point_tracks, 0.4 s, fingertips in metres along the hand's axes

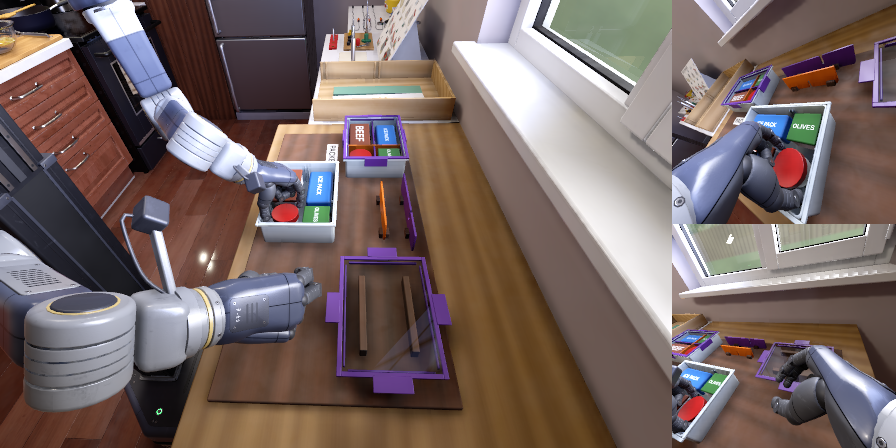R -70 77 443, 4 -1 100, 100 1 -4, 20, tips 15 29 125, 23 64 125, 6 64 125, -10 40 66, -22 39 60. L -109 -27 671, 3 71 71, -73 50 -46, 42, tips 15 -7 124, 15 -85 126, 6 -43 70, -10 -41 61, -22 -40 55. Base. Camera 513, -3 -70 -71
0: (261.4, 299.2, 0.323)
1: (271.0, 277.5, 0.444)
2: (299.3, 277.9, 0.442)
3 thumb: (0.015, 0.029, 0.125)
4 index: (0.023, 0.064, 0.125)
5 middle: (0.006, 0.064, 0.125)
6 ring: (-0.010, 0.040, 0.066)
7 little: (-0.022, 0.039, 0.060)
10: (273.9, 162.7, 0.586)
11: (271.5, 217.4, 0.657)
12: (295.1, 203.4, 0.685)
13 thumb: (0.015, -0.007, 0.124)
14 index: (0.015, -0.085, 0.126)
15 middle: (0.006, -0.043, 0.070)
16 ring: (-0.010, -0.041, 0.061)
17 little: (-0.022, -0.040, 0.055)
base: (0.000, 0.000, 0.000)

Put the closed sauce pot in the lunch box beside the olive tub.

0: (261.6, 299.2, 0.323)
1: (271.2, 277.6, 0.444)
2: (299.4, 278.0, 0.442)
3 thumb: (0.015, 0.030, 0.124)
4 index: (0.024, 0.065, 0.125)
10: (284.9, 155.2, 0.593)
11: (271.6, 212.4, 0.647)
12: (295.5, 203.0, 0.683)
13 thumb: (0.015, -0.008, 0.124)
14 index: (0.015, -0.085, 0.125)
15 middle: (0.006, -0.043, 0.073)
16 ring: (-0.010, -0.040, 0.064)
17 little: (-0.021, -0.038, 0.058)
